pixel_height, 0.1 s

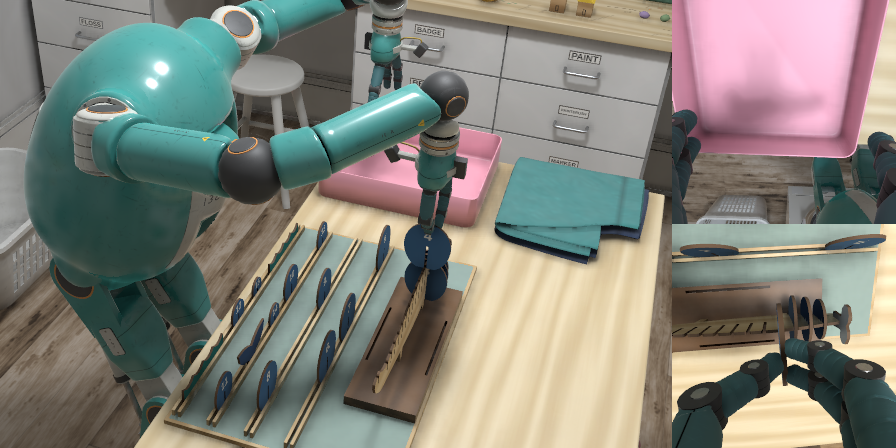R 184 853 1253, 2 100 6, 33 -6 94, 0, tips 0 -8 145, 12 7 146, -12 7 146. L 128 873 1728, 1 100 0, -34 0 -94, 126, tips 0 75 145, 12 -74 147, -12 -74 147. Base. Camera 1062, 2 57 82, 100 -4 0

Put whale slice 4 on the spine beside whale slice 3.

R428230194500500500500t500521488i500482492m500484492 L381097189 B500500500
